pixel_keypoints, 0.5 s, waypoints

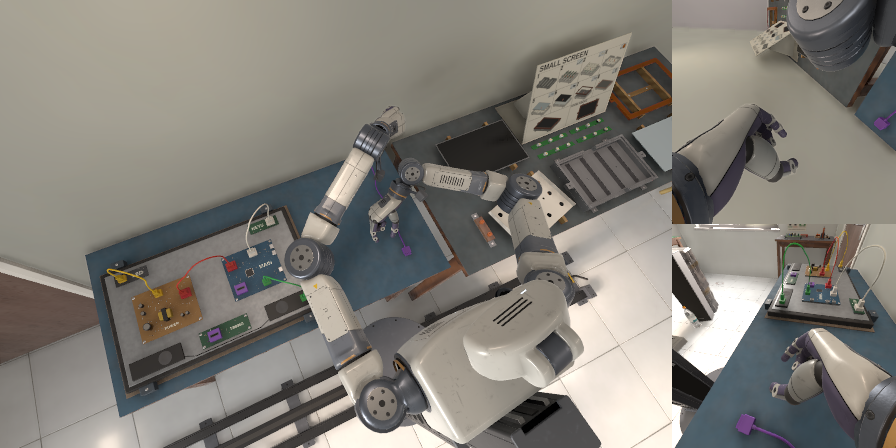R 155 39 1138, 15 81 56, -95 28 -16, 24, tips 15 20 125, 15 74 126, 7 43 74, -10 40 66, -21 39 59. L 134 -298 1059, -27 -43 86, -95 29 -16, 24, tips 15 -20 124, 15 -74 125, 6 -43 74, -10 -40 66, -21 -39 59. Base. Camera 1166, 4 -36 -93

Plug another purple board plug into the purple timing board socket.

R562473551570517540561522542t500500500i500500500m500500500r500500500l500500499 L550407684532394668541390666t500500500i500500500m500500500r500500500l500500500 B500500500
